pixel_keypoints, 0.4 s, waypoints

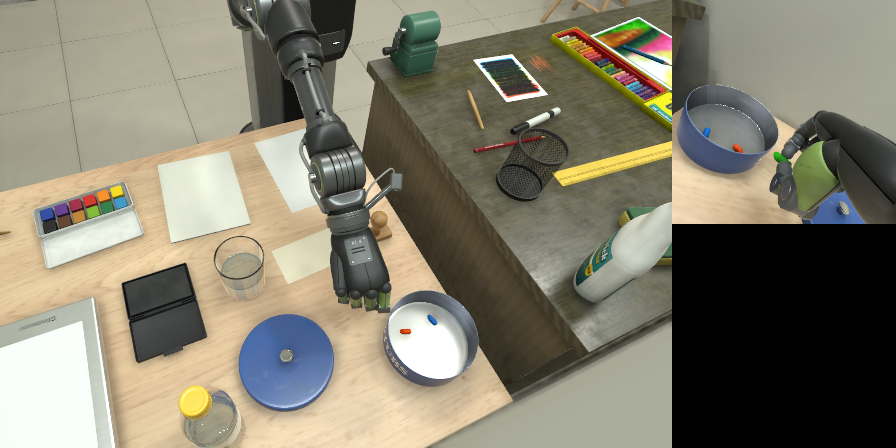R 62 122 668, 11 70 71, 21 68 -70, 0, tips 19 37 96, 22 58 96, 6 50 62, -12 46 56, -25 45 52. Camera 688, 8 -56 -82

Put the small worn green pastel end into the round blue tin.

R574559508583639479584649481t501504498i502495497m500500500r500500500l500500500
